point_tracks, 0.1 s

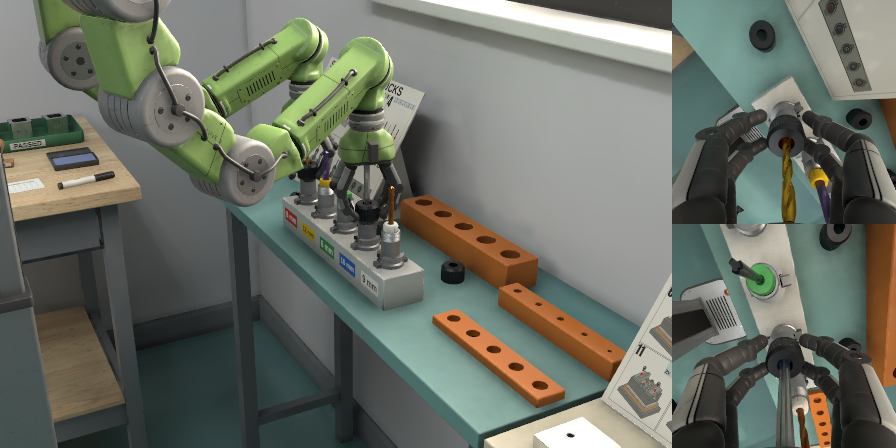R 53 -26 1399, 2 92 39, 97 -10 20, 34, tips 18 -25 146, 18 25 146, -18 25 146, -18 -25 146. L -59 -109 1604, 1 92 39, 99 4 -12, 38, tips 18 28 147, 18 -27 147, -18 -27 147, -18 27 147. Base. Camera 655, -1 -92 -39
0: (365.2, 142.5, 1.352)
1: (350.4, 209.9, 1.394)
2: (380.2, 206.8, 1.405)
3: (0.018, -0.025, 0.146)
4: (0.018, 0.025, 0.146)
5: (-0.018, 0.025, 0.146)
6: (-0.018, -0.025, 0.146)
10: (304.0, 110.4, 1.557)
11: (320.1, 169.2, 1.601)
12: (291.3, 168.4, 1.608)
13: (0.018, 0.028, 0.147)
14: (0.018, -0.027, 0.147)
15: (-0.018, -0.027, 0.147)
16: (-0.018, 0.027, 0.147)
base: (0.000, 0.000, 0.000)

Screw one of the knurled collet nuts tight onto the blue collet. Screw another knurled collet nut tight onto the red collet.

0: (365.2, 143.8, 1.352)
1: (349.7, 211.3, 1.394)
2: (380.7, 208.0, 1.405)
3: (0.018, -0.026, 0.146)
4: (0.018, 0.026, 0.146)
5: (-0.018, 0.026, 0.146)
6: (-0.018, -0.026, 0.146)
10: (304.2, 110.4, 1.557)
11: (319.7, 169.1, 1.601)
12: (292.1, 168.4, 1.607)
13: (0.018, 0.026, 0.147)
15: (-0.018, -0.026, 0.147)
16: (-0.018, 0.026, 0.147)
